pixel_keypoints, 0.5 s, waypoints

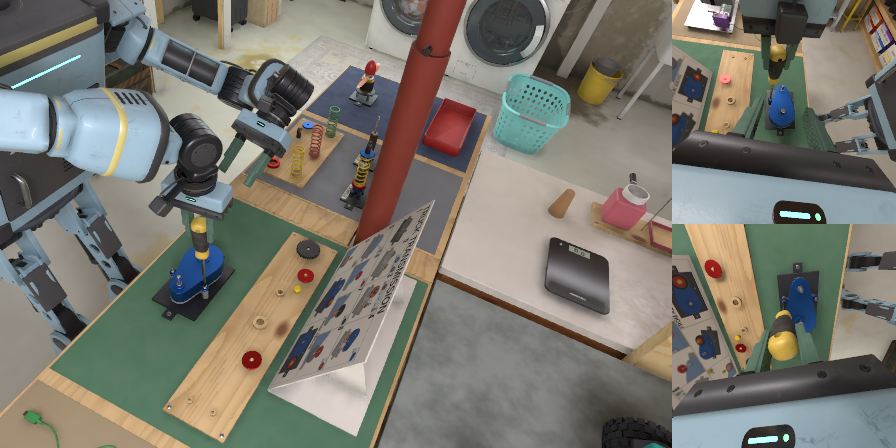R -256 15 862, -15 69 71, -95 -29 8, 32. L -200 -102 916, -52 85 -8, -83 -48 28, 55. Base. Camera 884, 16 -68 -71

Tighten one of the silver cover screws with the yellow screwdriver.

R361437496370507504359510489 L432349500387411500415436500 B500500500
